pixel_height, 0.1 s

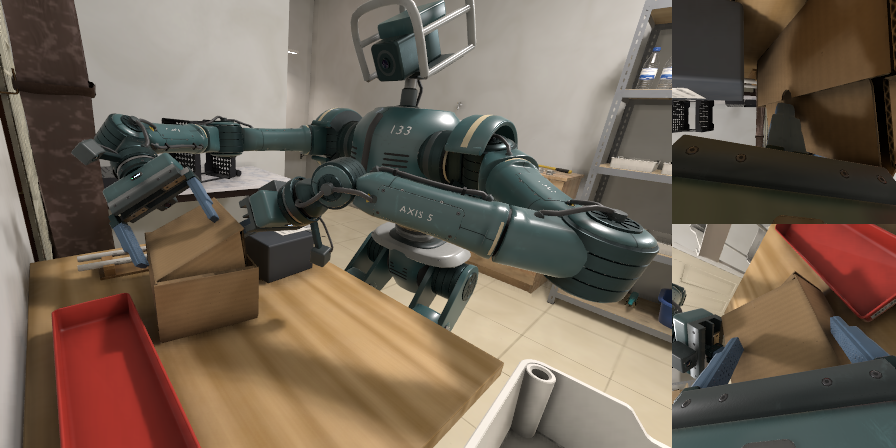R -223 183 442, 62 60 -51, -78 56 -29, 109. L -146 193 502, -76 54 37, -55 -21 -81, 0. Base. Camera 296, 2 31 95, 100 -8 0

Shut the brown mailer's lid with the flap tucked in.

R176238108500499502499 L253225116500500500500
